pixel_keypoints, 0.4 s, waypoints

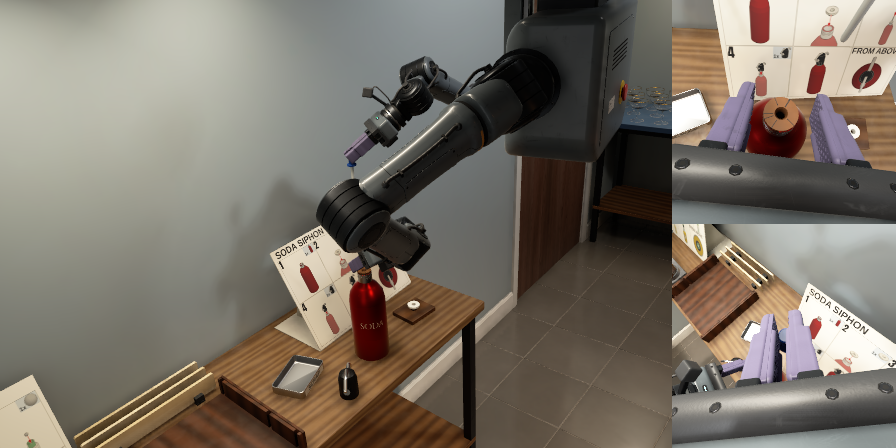R 38 -170 1425, -74 65 17, -16 -41 90, 11. L 70 94 1434, -38 32 87, 81 -32 48, 52. Base. Camera 1768, -11 -90 -43

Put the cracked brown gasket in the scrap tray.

R550347500515398503513394496 L547538508533553503517564511 B500500500
